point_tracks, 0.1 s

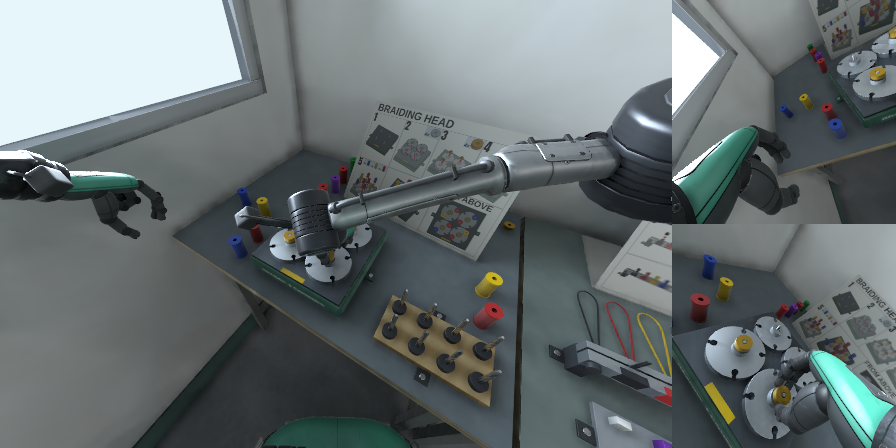R -20 64 473, 1 71 70, 19 -69 70, 20, tips 9 29 123, 25 62 125, 6 67 125, -10 42 56, -22 41 51. L -380 -2 447, 1 71 70, -28 68 -68, 38, tips 15 -20 124, 24 -73 125, 6 -73 126, -10 -40 66, -21 -39 60. Base. Head 1 36. Camera 470, 0 -71 -71
0: (323.1, 210.6, 0.389)
1: (323.5, 261.1, 0.459)
2: (327.6, 246.0, 0.487)
3: (0.009, 0.029, 0.123)
4: (0.025, 0.062, 0.125)
5: (0.006, 0.067, 0.125)
6: (-0.010, 0.042, 0.056)
7: (-0.022, 0.041, 0.051)
10: (99.8, 168.8, 0.363)
11: (131.4, 232.0, 0.428)
12: (156.5, 212.4, 0.467)
13: (0.015, -0.020, 0.124)
14: (0.024, -0.073, 0.125)
15: (0.006, -0.073, 0.126)
16: (-0.010, -0.040, 0.066)
17: (-0.021, -0.039, 0.060)
base: (0.000, 0.000, 0.000)
head: (0.017, 0.628)

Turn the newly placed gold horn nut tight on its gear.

0: (323.3, 210.6, 0.389)
1: (323.6, 261.6, 0.458)
2: (327.9, 245.6, 0.488)
3: (0.010, 0.028, 0.123)
4: (0.024, 0.065, 0.125)
5: (0.006, 0.069, 0.125)
10: (100.0, 168.7, 0.363)
11: (131.6, 232.0, 0.427)
12: (156.7, 212.3, 0.467)
head: (0.020, 0.629)
